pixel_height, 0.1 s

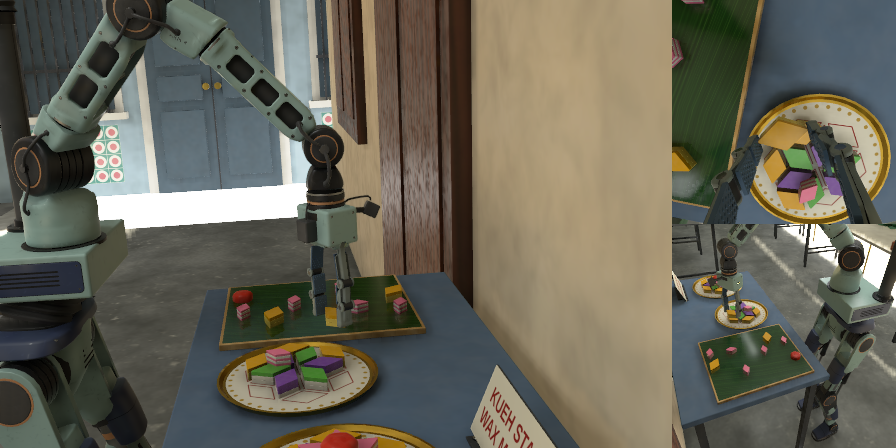R -30 432 1167, 0 100 0, 57 0 -82, 61. Base. Camera 524, -1 24 97, 100 5 0

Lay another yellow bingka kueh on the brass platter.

R309318092500496500499 B500500500
